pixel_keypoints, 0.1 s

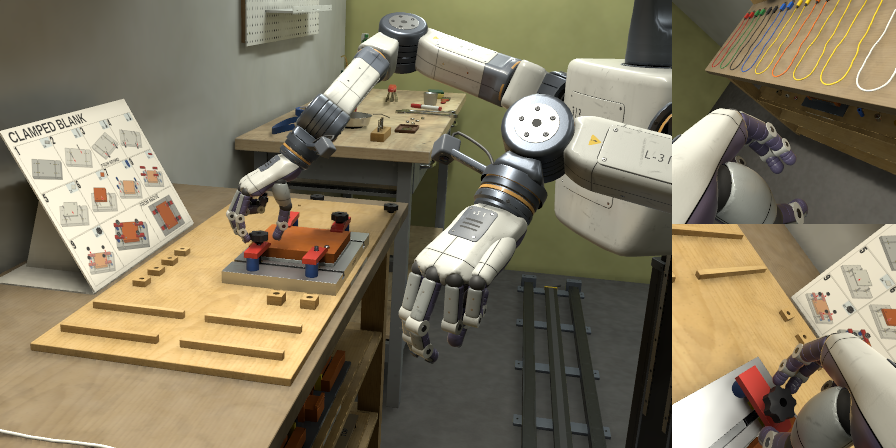R -130 16 1349, -5 96 29, -97 2 -25, 39, tips 15 20 124, 24 74 125, 7 74 125, -10 40 66, -21 39 60. L 103 114 769, -7 96 27, 73 -14 67, 32, tips 15 -23 124, 23 -70 126, 6 -70 125, -10 -40 66, -22 -39 59. Base. Camera 494, 3 -96 -29

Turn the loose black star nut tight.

R426411502438510506410515495t500499500i500500500m500500500r500500499l500500500 L615499499618663497586681501t500500500m500500500r500500500l500500499 B500500500
